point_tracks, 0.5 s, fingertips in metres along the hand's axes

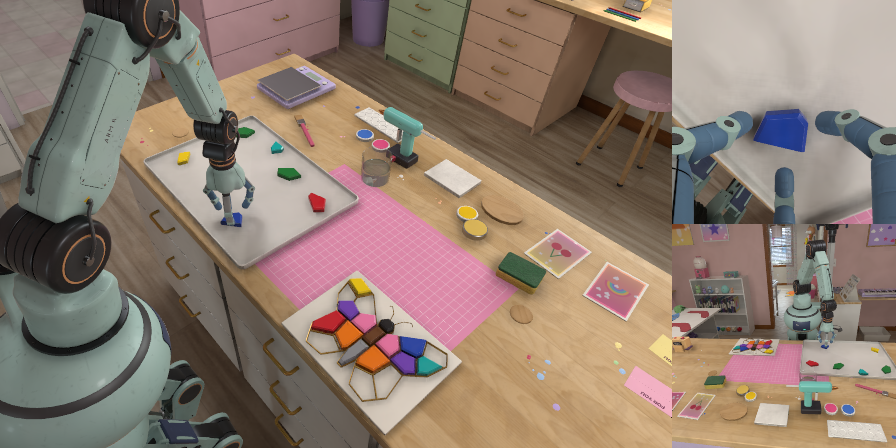R -263 -36 1218, -2 70 71, 92 29 -26, 60, tips 0 -38 147, 33 19 147, -32 19 146. Base. Camera 891, 2 -70 -71
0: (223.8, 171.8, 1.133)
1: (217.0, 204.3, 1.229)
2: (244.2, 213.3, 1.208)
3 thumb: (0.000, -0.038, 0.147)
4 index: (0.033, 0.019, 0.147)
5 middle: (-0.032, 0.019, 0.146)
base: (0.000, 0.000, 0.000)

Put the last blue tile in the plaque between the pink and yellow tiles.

0: (224.8, 179.6, 1.149)
1: (221.1, 212.0, 1.242)
2: (241.6, 218.9, 1.226)
3 thumb: (0.000, -0.028, 0.147)
4 index: (0.023, 0.013, 0.147)
5 middle: (-0.026, 0.015, 0.146)
